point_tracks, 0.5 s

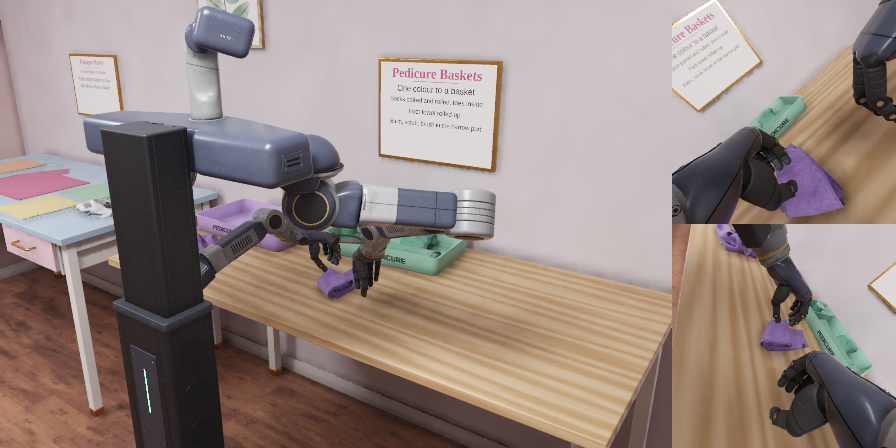R 67 164 1570, 2 95 32, -16 -32 94, 28, tips 15 25 125, 21 68 125, 4 69 125, -13 69 121, -28 71 109. L -19 113 1727, 30 84 44, -77 49 -41, 22, tips 15 -29 124, 21 -65 125, 4 -66 125, -12 -66 122, -27 -68 109. Base. Camera 751, -2 -95 -32
0: (360.8, 243.1, 1.531)
1: (362.8, 290.7, 1.547)
2: (359.1, 282.9, 1.592)
3: (0.015, 0.025, 0.125)
4: (0.021, 0.068, 0.125)
5: (0.004, 0.069, 0.125)
6: (-0.013, 0.069, 0.121)
7: (-0.028, 0.071, 0.109)
10: (315.0, 227.4, 1.674)
11: (322.7, 266.8, 1.719)
12: (334.1, 259.2, 1.736)
13: (0.015, -0.029, 0.124)
14: (0.021, -0.065, 0.125)
15: (0.004, -0.066, 0.125)
16: (-0.012, -0.066, 0.122)
17: (-0.027, -0.068, 0.109)
base: (0.000, 0.000, 0.000)

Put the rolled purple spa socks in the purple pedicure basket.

0: (360.9, 243.1, 1.531)
1: (362.9, 290.8, 1.547)
2: (359.1, 282.9, 1.593)
10: (311.7, 241.6, 1.681)
11: (317.1, 282.6, 1.722)
12: (335.8, 269.8, 1.747)
13: (0.015, -0.016, 0.124)
14: (0.021, -0.078, 0.125)
15: (0.004, -0.079, 0.125)
16: (-0.012, -0.079, 0.122)
17: (-0.027, -0.081, 0.109)
